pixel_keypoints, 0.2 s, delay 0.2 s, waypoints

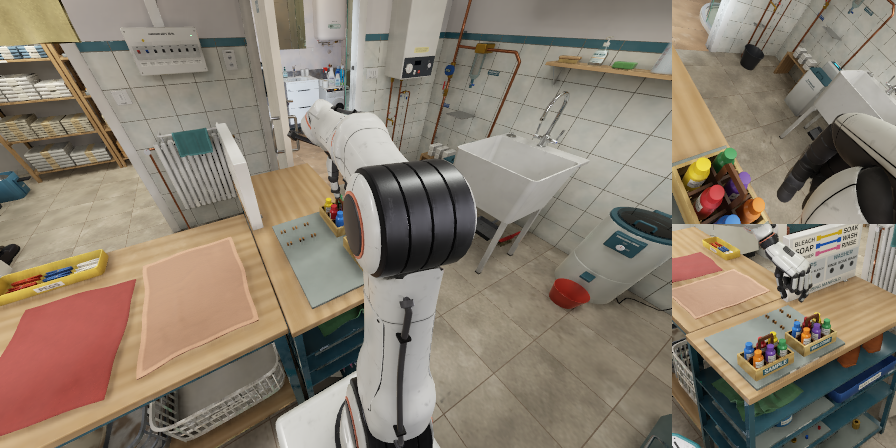R 22 -120 820, 0 76 65, 53 -55 64, 23, tips 21 36 176, 22 98 178, 9 62 105, -14 57 94, -30 55 84. Base. Camera 670, 0 -76 -65

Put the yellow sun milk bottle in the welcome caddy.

done
